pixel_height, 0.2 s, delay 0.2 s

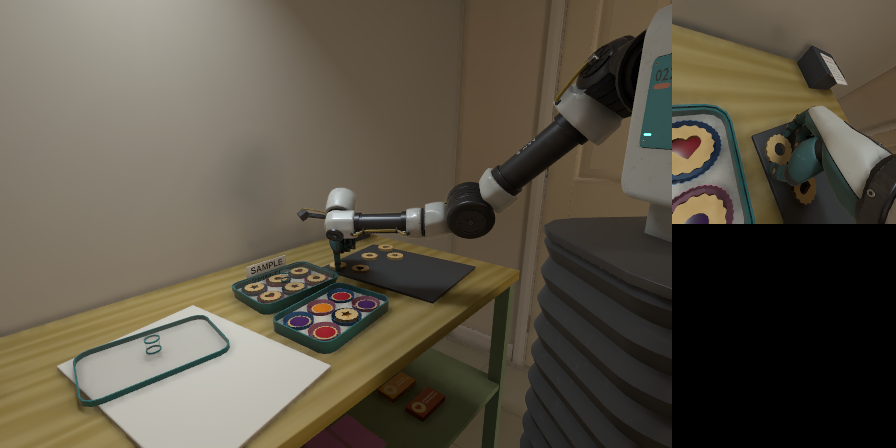R -5 388 1014, 0 100 0, 2 0 100, 29, tips 15 16 124, 15 77 125, 6 44 66, -10 41 59, -21 41 53. Base. Camera 411, -1 26 97, 100 3 0

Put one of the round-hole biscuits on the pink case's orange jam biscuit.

R337254046500500500485t501506499i501495499m500500500r500500499l500500500 B500500500
